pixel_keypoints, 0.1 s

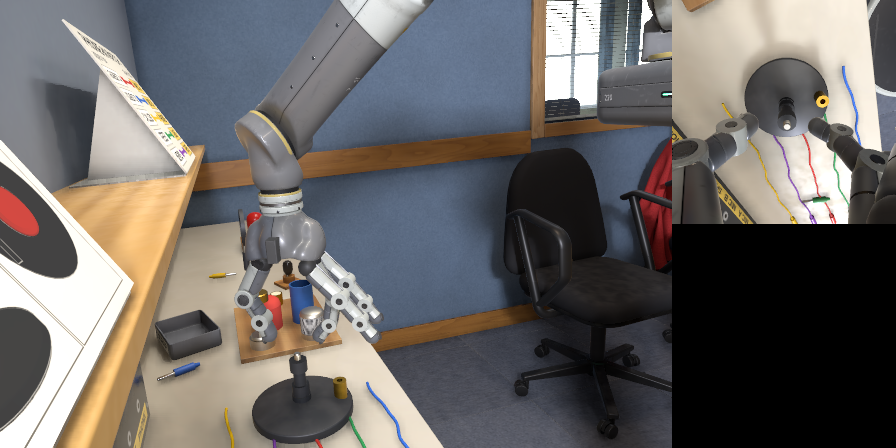R -61 152 694, 8 97 23, 98 -4 -18, 53, tips 0 -40 176, 30 117 164, 0 37 178, -30 117 163. Base. Camera 430, -8 -97 -23

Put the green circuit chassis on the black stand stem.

R447527525430649502481635546t500498500i500507494m500501500r500506495 B500500500
